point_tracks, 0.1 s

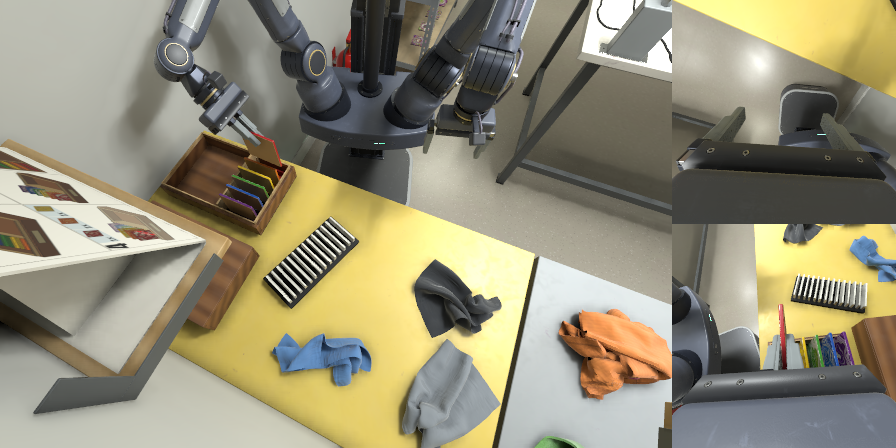R -191 -206 760, 64 58 51, -46 81 -35, 7. L 279 -179 762, 4 42 91, -99 -12 10, 110. Base. Camera 801, -4 -42 -91
0: (214.5, 99.1, 0.699)
1: (258.8, 134.0, 0.765)
2: (252.7, 141.9, 0.756)
10: (467.3, 112.7, 0.653)
11: (423.1, 146.4, 0.769)
12: (478.1, 151.9, 0.756)
base: (0.000, 0.000, 0.000)

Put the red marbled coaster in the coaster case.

0: (215.6, 97.3, 0.723)
1: (258.6, 130.7, 0.790)
2: (253.6, 137.7, 0.781)
10: (467.2, 112.7, 0.653)
11: (423.1, 146.4, 0.769)
12: (478.1, 151.9, 0.756)
